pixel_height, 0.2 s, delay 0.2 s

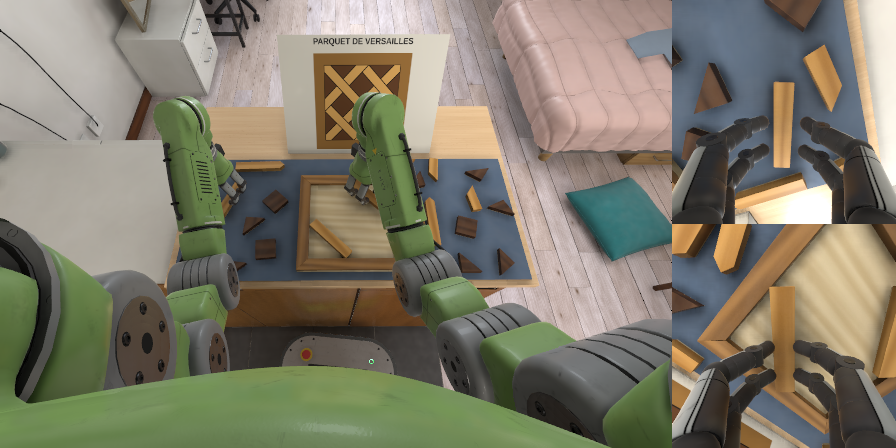R 77 674 418, 0 100 0, -70 0 -71, 19, tips 18 -17 146, 18 18 146, -18 18 146, -18 -17 146. L -285 687 421, 0 100 0, -93 0 38, 34, tips 18 25 147, 18 -25 147, -18 -25 147, -18 25 147. Base. Head 5 64. Camera 741, 0 90 43, 100 0 0

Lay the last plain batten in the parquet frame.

R365189066500500500485t500510496i500486495m500486495r500513495 L226191053500500500501t500500500i500500500m500500500r500500500
